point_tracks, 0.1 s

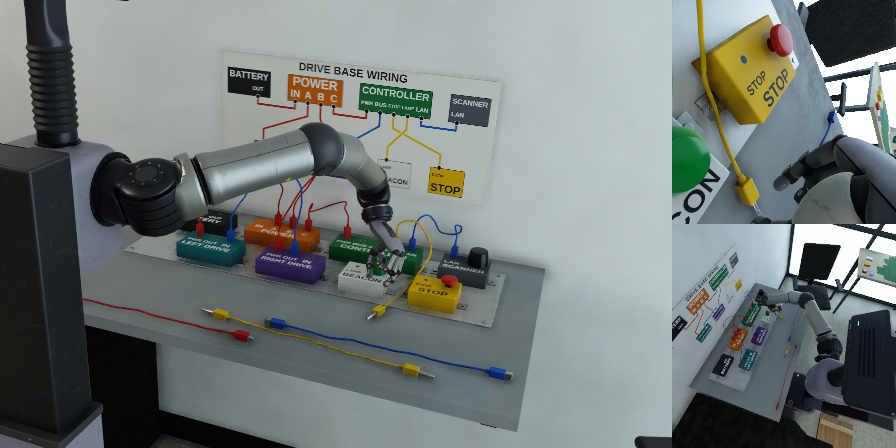R 88 110 1489, -38 91 13, 80 40 -45, 16, tips 13 20 104, 13 59 105, 5 37 62, -8 34 55. Base. Camera 735, 5 -92 -38
0: (400.8, 223.2, 1.474)
1: (370.7, 272.7, 1.497)
2: (385.0, 280.2, 1.481)
3: (0.013, 0.020, 0.104)
4: (0.013, 0.059, 0.105)
5: (0.005, 0.037, 0.062)
6: (-0.008, 0.034, 0.055)
base: (0.000, 0.000, 0.000)

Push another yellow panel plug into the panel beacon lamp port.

0: (413.7, 228.0, 1.496)
1: (382.3, 277.1, 1.506)
2: (397.2, 284.3, 1.492)
3: (0.012, 0.019, 0.104)
4: (0.012, 0.059, 0.105)
